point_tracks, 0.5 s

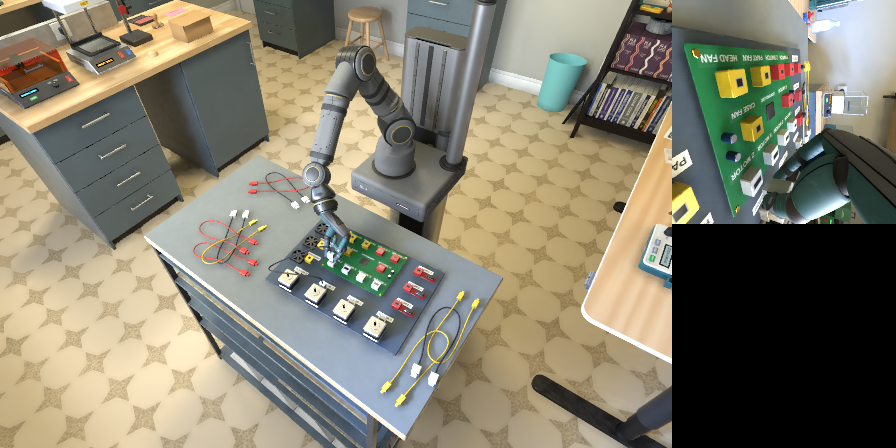R -11 83 1083, -30 93 20, 85 35 -39, 6, tips 12 26 105, 13 53 106, 6 38 53. Base. Camera 1758, -5 -68 -73
0: (344.5, 212.1, 1.059)
1: (326.9, 252.4, 1.088)
2: (335.2, 256.1, 1.078)
3: (0.012, 0.026, 0.105)
4: (0.013, 0.053, 0.106)
5: (0.006, 0.038, 0.053)
base: (0.000, 0.000, 0.000)

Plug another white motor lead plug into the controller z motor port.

0: (344.4, 206.6, 1.044)
1: (327.5, 248.1, 1.072)
2: (334.0, 250.9, 1.064)
3: (0.013, 0.035, 0.103)
4: (0.015, 0.044, 0.104)
5: (0.006, 0.038, 0.054)
